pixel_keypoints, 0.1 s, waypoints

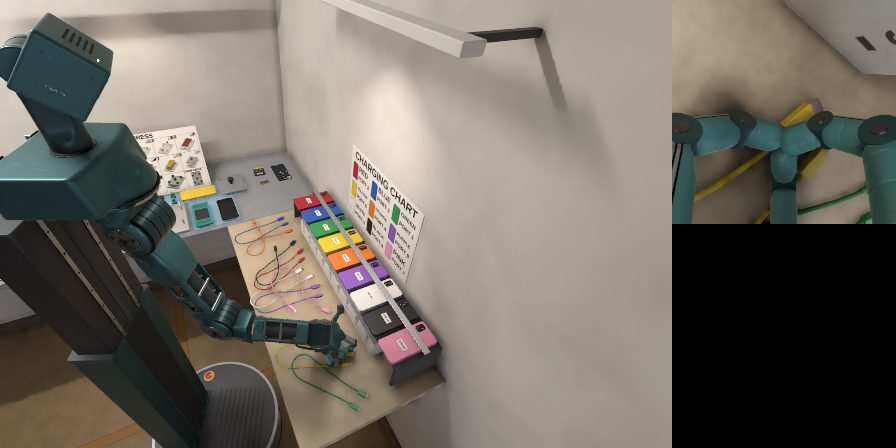R 28 413 1057, 45 67 59, 44 41 -80, 1, tips 0 -10 136, 5 3 134, -9 5 136. Base. Camera 1016, 3 -74 -67

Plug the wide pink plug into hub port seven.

R488666497506688494508691502t500511492i489494492m514492488 B500500500
